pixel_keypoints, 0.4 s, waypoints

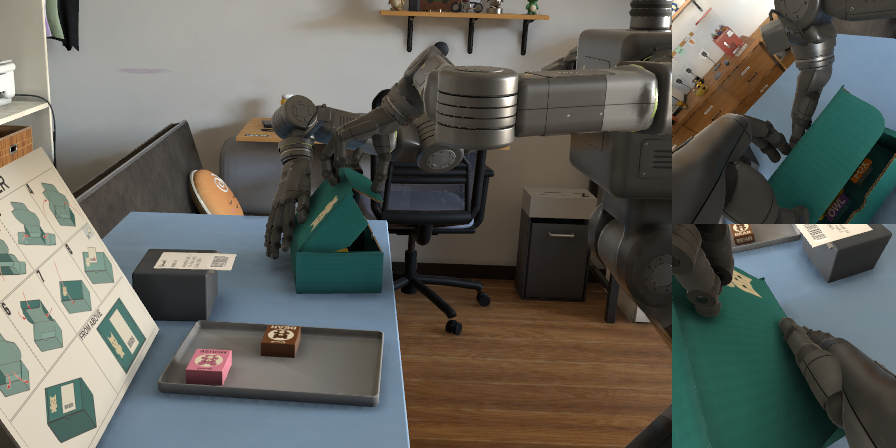R -26 12 1494, 55 83 13, -61 50 -62, 30, tips 59 102 75, 26 141 100, 5 153 102, -17 145 97, -40 123 85. L 32 -72 1390, -13 95 30, 95 20 -24, 56, tips 15 -11 124, 24 -82 125, 6 -82 125, -10 -40 66, -21 -39 60. Base. Camera 1341, 3 -96 -27

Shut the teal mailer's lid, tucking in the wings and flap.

R448426500492499499477518501t497501500i501502497m500500500r499500500l500500500 L526345512535455514496443511t500498501i500500500m500500500r500500499l501500500 B500500500
